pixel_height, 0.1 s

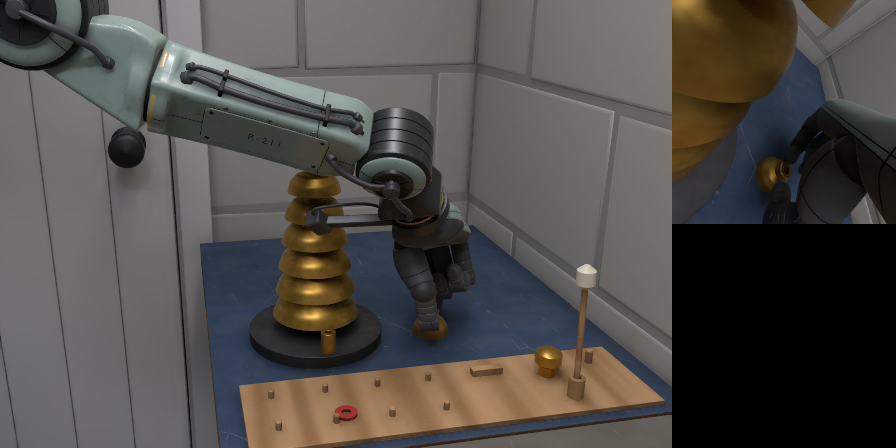R 123 383 777, 24 97 -6, 25 0 97, 14, tips 22 33 128, 23 79 130, 8 53 90, -13 48 80. Base. Camera 400, 0 32 95, 100 0 0

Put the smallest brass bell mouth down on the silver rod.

R436319018500500500494t500505500i501495500m500500500r500500500 B500500500
